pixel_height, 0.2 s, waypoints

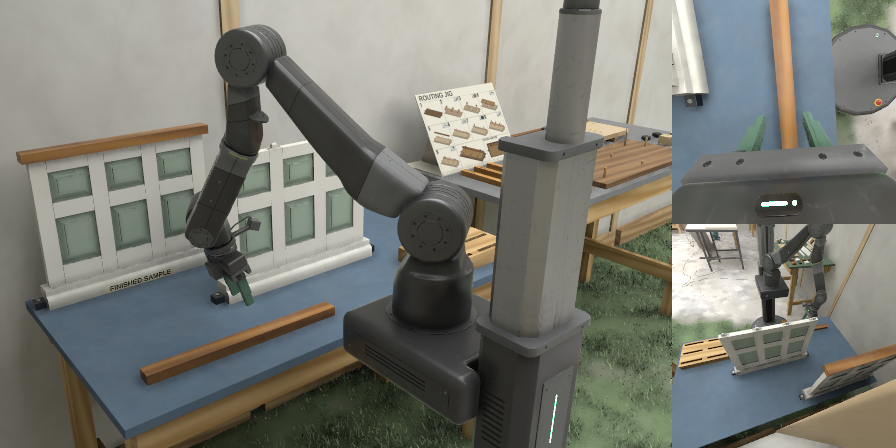R -214 694 1330, 25 95 19, 61 0 -79, 53. Base. Camera 821, 0 37 93, 100 0 0

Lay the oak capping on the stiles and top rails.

R240301110500500500500 B500500500
